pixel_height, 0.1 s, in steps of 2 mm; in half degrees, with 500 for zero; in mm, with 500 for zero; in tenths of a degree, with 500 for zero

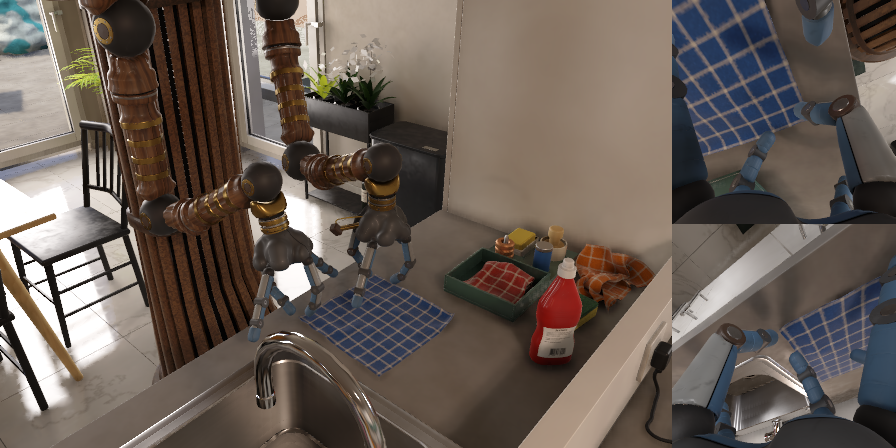R -97 739 982, 22 95 -21, 83 -30 -48, 29, tips 0 -24 179, 144 0 160, 0 24 179, -146 0 157. L 86 749 1119, 0 100 0, -91 0 42, 44, tips 0 32 178, 146 0 158, 0 -32 179, -144 0 160. Base. Camera 1686, -1 48 88, 100 3 0

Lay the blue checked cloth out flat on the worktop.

R299306475500500500501t500500500i503500497m500501500r500500500 L380272470500500500499t500500500i500500501m500500500r497500497 B500500500
